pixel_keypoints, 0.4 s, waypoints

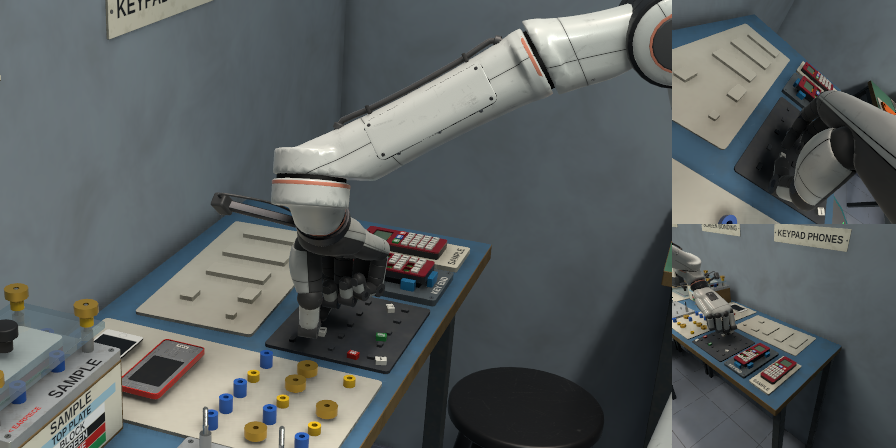R -22 136 1470, -5 92 38, 30 -35 89, 5, tips 25 47 154, 25 86 156, 9 61 105, -14 57 94, -30 56 84. Base. Camera 705, 5 -92 -38

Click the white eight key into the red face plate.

R491535504484665505489654503t500502500i500498500m500500500r500500500l500500500 B500500500
